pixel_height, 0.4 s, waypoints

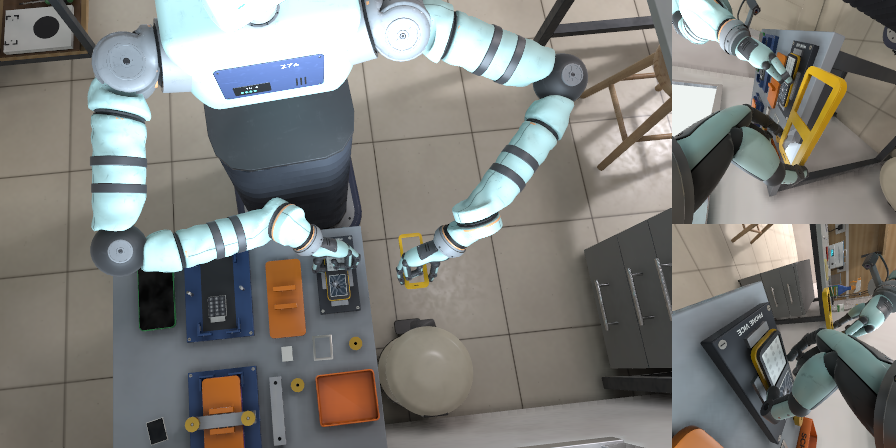R 4 1156 206, 5 87 -50, 99 0 11, 26, tips 14 13 91, 13 67 92, 5 36 59. L 168 1105 181, 5 87 -49, 99 0 11, 28, tips 13 -12 104, 13 -68 105, 5 -38 52. Camera 1179, 0 97 26, 100 0 0

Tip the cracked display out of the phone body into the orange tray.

R335269038500500500485t500513496i503485494m500500496 L416278074500500500486t501478495i502522496m500500499
